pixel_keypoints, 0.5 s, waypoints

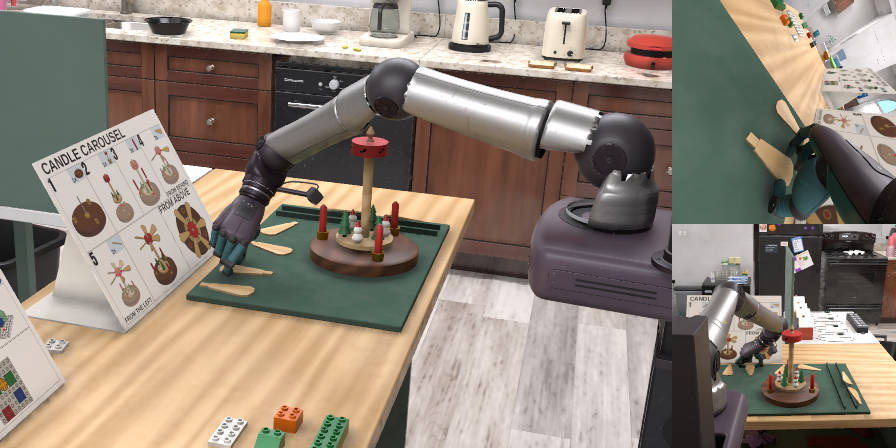R -193 87 1776, -34 86 37, -21 32 -93, 21, tips 17 21 107, 17 71 108, 7 43 66, -10 40 59, -21 40 53. Base. Camera 689, 4 -94 -33

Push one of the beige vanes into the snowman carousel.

R415466495397547492392555499t500505498i501495498m500501497r500501498l500501499 B500500500
